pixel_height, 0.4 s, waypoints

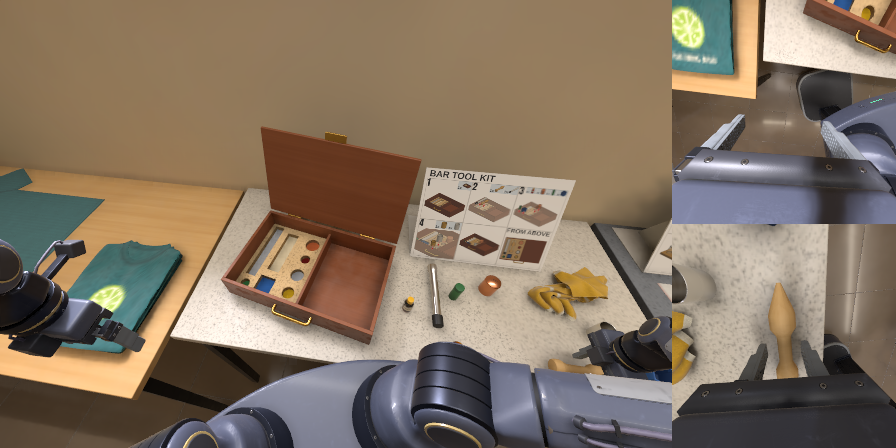R 612 726 144, 0 100 1, -15 1 -99, 47. L -393 464 135, 0 100 0, 99 0 -11, 110. Base. Head -14 50. Camera 766, 0 77 64, 100 0 0

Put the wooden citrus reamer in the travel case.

R580369025500500500465 L102339302500500500500 B500500500
